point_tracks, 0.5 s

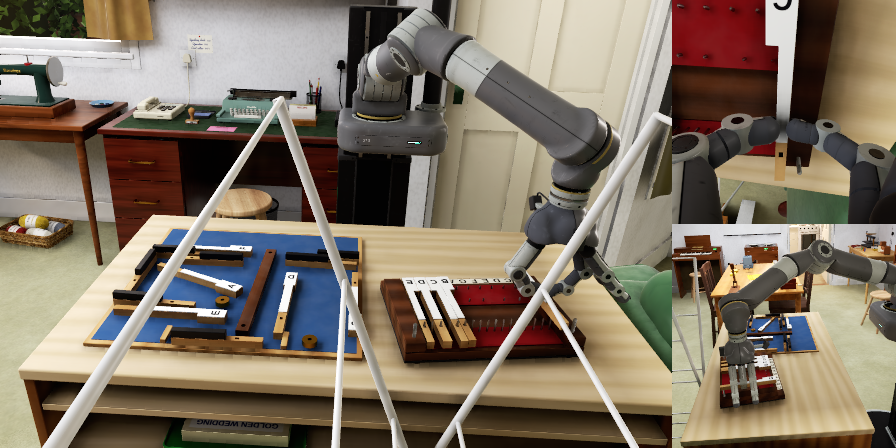R 367 124 955, -5 90 42, 99 0 11, 5, tips 0 -16 158, 30 126 156, 0 12 160, -30 126 156. Base. Camera 570, 3 -91 -42
0: (558.5, 232.2, 0.904)
1: (536.4, 293.4, 0.954)
2: (549.8, 293.2, 0.957)
3: (0.000, -0.016, 0.158)
4: (0.030, 0.126, 0.156)
5: (0.000, 0.012, 0.160)
6: (-0.030, 0.126, 0.156)
base: (0.000, 0.000, 0.000)

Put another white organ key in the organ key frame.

0: (556.0, 243.4, 0.913)
1: (535.5, 303.5, 0.962)
2: (546.2, 303.3, 0.965)
3: (0.000, -0.010, 0.155)
5: (0.000, 0.003, 0.156)
